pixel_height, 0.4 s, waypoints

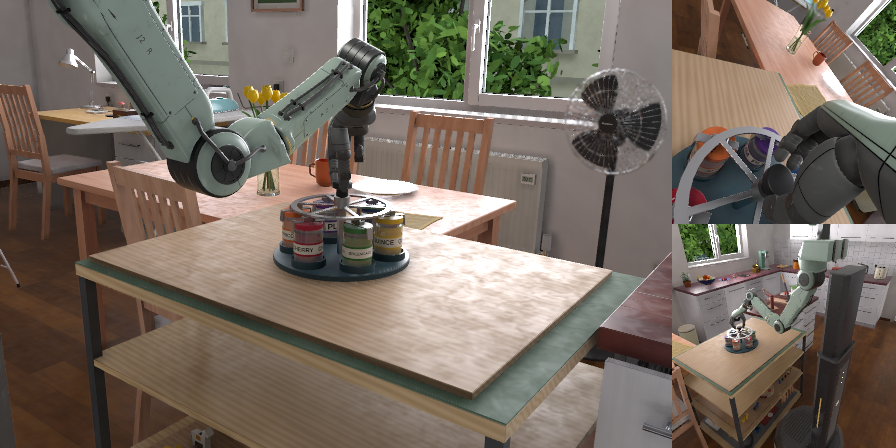R 15 278 1309, 1 100 -1, -10 1 99, 43, tips 19 25 149, 30 87 150, 8 88 150, -13 48 79. Base. Camera 457, 0 27 96, 100 -1 0

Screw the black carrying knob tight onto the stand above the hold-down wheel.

R341178180500427501489t501506500i500494500m500494500r500500500 B500500500
